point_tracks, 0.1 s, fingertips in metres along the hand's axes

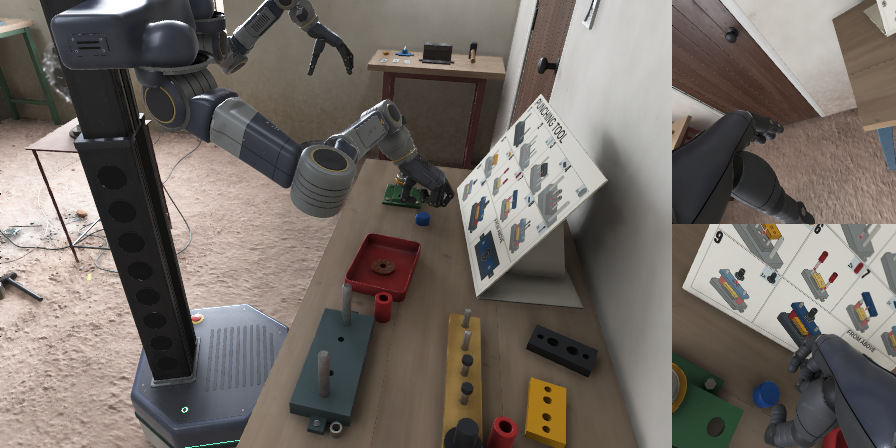R 208 -40 1069, -1 83 56, 97 15 -21, 26, tips 16 19 106, 16 75 107, 7 43 74, -10 41 66, -21 39 60. L -18 -456 1356, -1 83 55, -99 8 -13, 96, tips 15 12 123, 21 -106 124, 4 -106 125, -13 -107 122, -28 -104 102. Base. Camera 1425, 0 -83 -55
0: (429.9, 159.6, 1.002)
1: (414.0, 204.6, 1.074)
2: (433.5, 207.3, 1.064)
3 thumb: (0.016, 0.019, 0.106)
4 index: (0.016, 0.075, 0.107)
5 middle: (0.007, 0.043, 0.074)
6 ring: (-0.010, 0.041, 0.066)
7 little: (-0.021, 0.039, 0.060)
10: (329.1, 26.7, 1.290)
11: (309.7, 70.6, 1.349)
12: (348.3, 69.2, 1.364)
13 thumb: (0.015, 0.012, 0.123)
14 index: (0.021, -0.106, 0.124)
15 middle: (0.004, -0.106, 0.125)
16 ring: (-0.013, -0.107, 0.122)
17 little: (-0.028, -0.104, 0.102)
base: (0.000, 0.000, 0.000)

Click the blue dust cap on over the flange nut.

0: (429.7, 163.2, 1.007)
1: (413.7, 208.2, 1.077)
2: (433.4, 210.3, 1.070)
3 thumb: (0.016, 0.019, 0.107)
10: (329.1, 26.6, 1.290)
11: (309.7, 70.5, 1.349)
12: (348.3, 69.1, 1.364)
